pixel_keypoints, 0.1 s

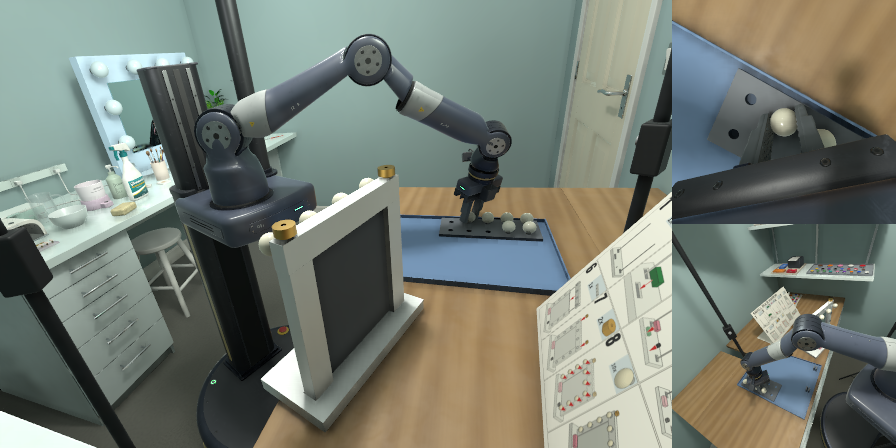R 362 -22 938, 0 78 63, 90 -28 35, 28. Base. Camera 454, -12 -90 -43

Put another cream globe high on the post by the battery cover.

R643422493629481498635478488 B500500500
